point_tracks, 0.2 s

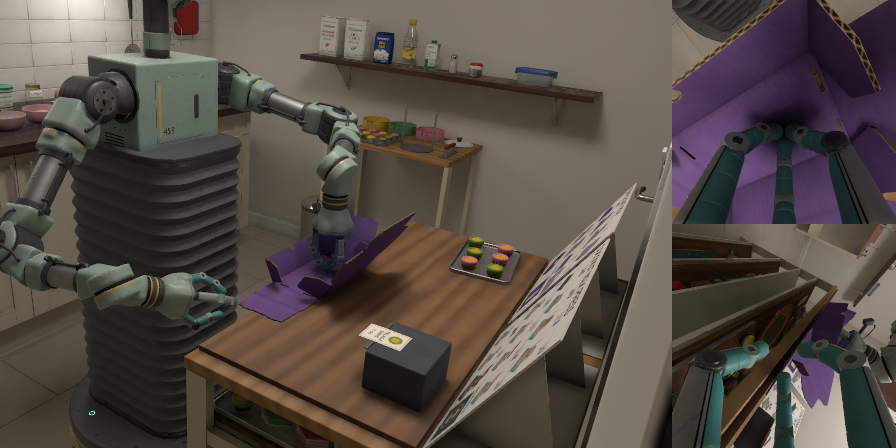R -239 165 1231, 71 21 67, 40 -90 -14, 38, tips 0 -28 146, 23 13 145, -23 13 145. L -15 98 1400, -8 93 36, 54 -26 80, 5, tips 0 11 147, 9 -6 147, -9 -5 147. Base. Camera 1454, 8 -93 -37
0: (170.2, 293.9, 1.151)
1: (216.4, 313.5, 1.235)
2: (226.8, 289.1, 1.227)
3: (0.000, -0.028, 0.146)
4: (0.023, 0.013, 0.145)
5: (-0.023, 0.013, 0.145)
10: (332.7, 217.3, 1.357)
11: (331.7, 262.4, 1.410)
12: (326.0, 265.8, 1.389)
13: (0.000, 0.011, 0.147)
14: (0.009, -0.006, 0.147)
15: (-0.009, -0.005, 0.147)
base: (0.000, 0.000, 0.000)

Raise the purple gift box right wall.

0: (177.0, 304.9, 1.171)
1: (222.1, 324.5, 1.254)
2: (232.7, 297.6, 1.246)
3: (0.000, -0.031, 0.146)
4: (0.026, 0.015, 0.146)
5: (-0.026, 0.015, 0.146)
10: (332.6, 223.1, 1.364)
11: (331.7, 267.5, 1.419)
12: (325.7, 271.1, 1.398)
13: (0.000, 0.012, 0.147)
14: (0.010, -0.006, 0.149)
